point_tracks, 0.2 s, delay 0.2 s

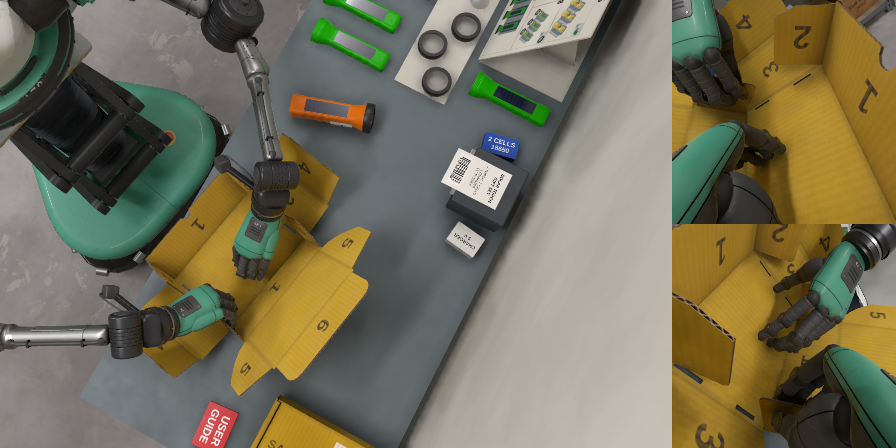R -225 171 1277, 24 40 88, 69 -71 13, 0, tips 15 44 122, 21 55 125, 5 56 123, -13 57 121, -28 57 109. L -159 39 1337, 2 19 98, 46 -88 16, 91, tips 14 6 124, 21 -99 126, 4 -102 124, -12 -101 122, -28 -101 104. Base. Camera 1339, 0 -17 -99
0: (187.1, 294.6, 1.171)
1: (211.2, 318.3, 1.275)
2: (218.8, 310.5, 1.278)
3: (0.015, 0.044, 0.122)
4: (0.021, 0.055, 0.125)
5: (0.005, 0.056, 0.123)
6: (-0.013, 0.057, 0.121)
7: (-0.028, 0.057, 0.109)
10: (244.8, 232.3, 1.219)
11: (267.1, 218.3, 1.346)
12: (240.2, 268.1, 1.328)
13: (0.014, 0.006, 0.124)
14: (0.021, -0.099, 0.126)
15: (0.004, -0.102, 0.124)
16: (-0.012, -0.101, 0.122)
17: (-0.028, -0.101, 0.104)
base: (0.000, 0.000, 0.000)

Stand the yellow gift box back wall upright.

0: (183.5, 287.5, 1.201)
1: (208.4, 311.7, 1.305)
2: (215.8, 304.0, 1.307)
3: (0.021, 0.075, 0.103)
4: (0.020, 0.034, 0.114)
5: (0.005, 0.049, 0.121)
6: (-0.012, 0.053, 0.120)
7: (-0.028, 0.055, 0.108)
10: (248.3, 232.8, 1.241)
11: (269.5, 217.5, 1.368)
12: (242.7, 267.4, 1.351)
13: (0.015, 0.007, 0.124)
15: (0.004, -0.103, 0.125)
17: (-0.028, -0.101, 0.105)
